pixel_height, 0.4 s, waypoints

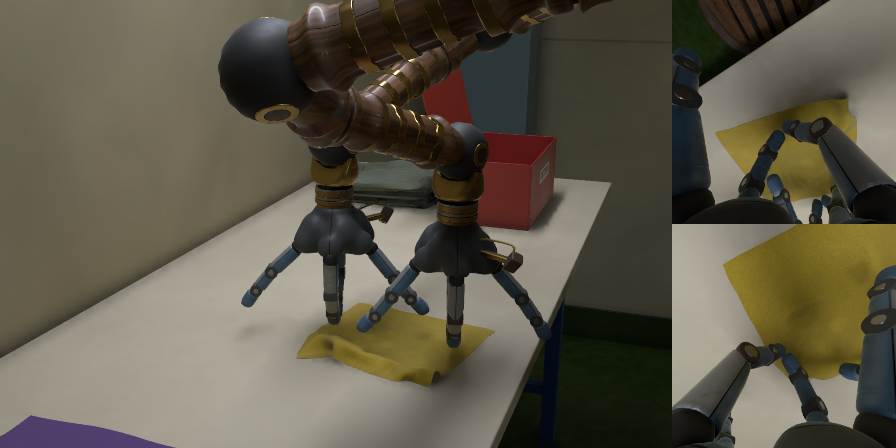R -5 549 1337, 0 100 0, -11 0 -99, 0, tips 0 -10 179, 140 0 163, 0 10 179, -142 0 161. L 174 549 1245, 0 100 0, -11 0 -99, 2, tips 0 10 178, 134 0 167, 0 -11 178, -136 0 166. Base. Camera 589, 0 29 96, 100 1 0

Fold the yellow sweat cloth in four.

R333320023500501500550t500475500i507500495m500526500r496500497 L451343023500500500551t500526500i512500490m500475501r490500492 B500500500
